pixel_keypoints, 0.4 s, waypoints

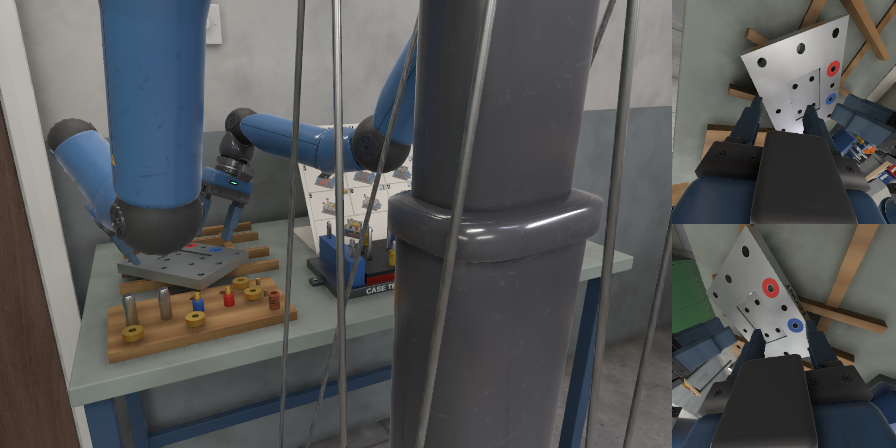R -253 15 938, -30 95 3, 69 20 69, 60. L -350 42 859, 32 78 54, 68 -58 44, 60. Base. Camera 384, -1 -95 -31

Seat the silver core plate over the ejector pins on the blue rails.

R382423516355503500383511514 L288457480336513499305555483 B500500500
